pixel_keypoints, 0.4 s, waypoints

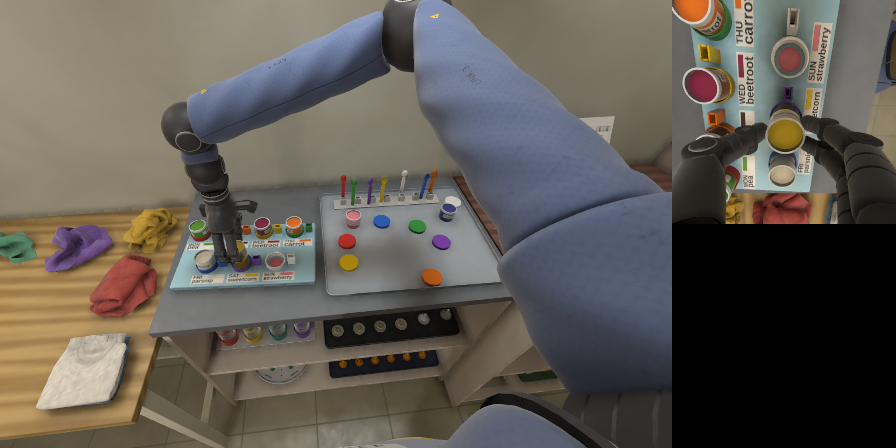R -276 62 804, -1 69 72, 5 72 -69, 41, tips 0 -32 176, 15 31 178, -15 32 178. Base. Head -15 46. Camera 721, 0 -69 -72

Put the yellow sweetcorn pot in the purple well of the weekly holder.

R389487501402523495399543508t500511497i500491498m500490497 B500501500
